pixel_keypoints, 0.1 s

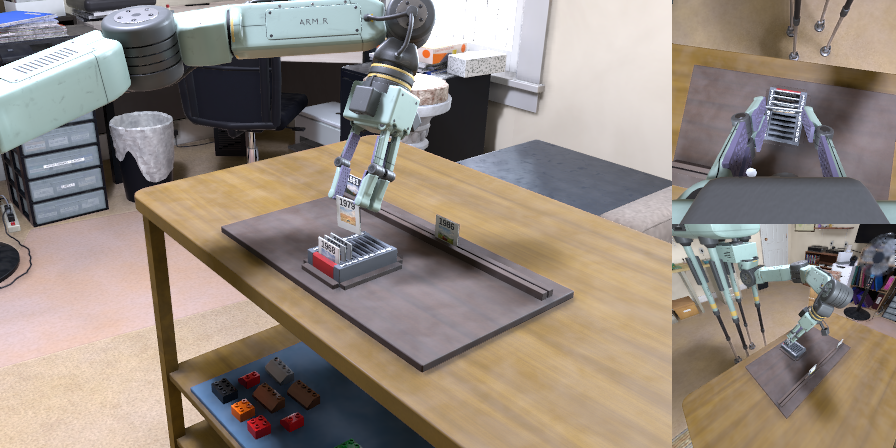R 25 -45 979, -31 95 -1, -73 -23 64, 45. Camera 491, 0 -91 -42

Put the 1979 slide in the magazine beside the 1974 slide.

R544330502531459499501447500
